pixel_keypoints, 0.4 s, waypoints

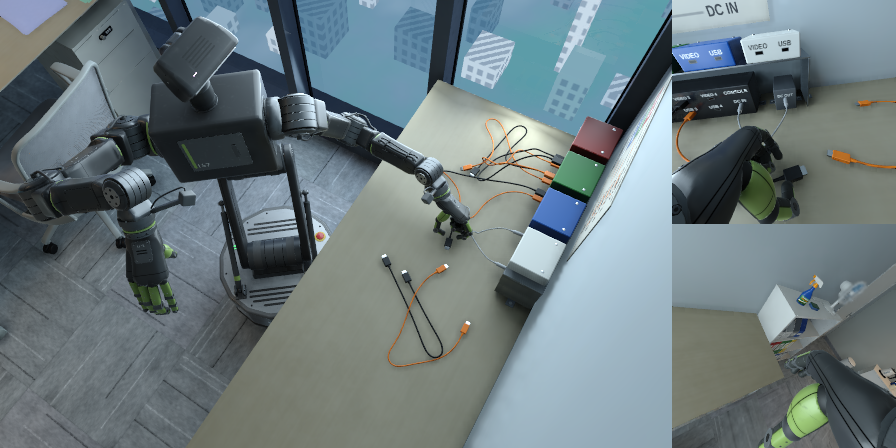R -331 114 1094, 8 44 89, 10 89 -45, 96, tips 15 -12 123, 21 106 124, 4 106 125, -13 107 122, -28 104 102. L 344 41 1633, -8 81 59, -95 -25 21, 19, tips 16 -23 107, 17 -71 108, 7 -43 74, -10 -40 66, -21 -39 59. Base. Camera 1526, -8 -44 -89

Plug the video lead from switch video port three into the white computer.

R313549500337544500335624500 L621474502604519502620526501t500501500i500499500m500500500r500500500l500500500 B500500500
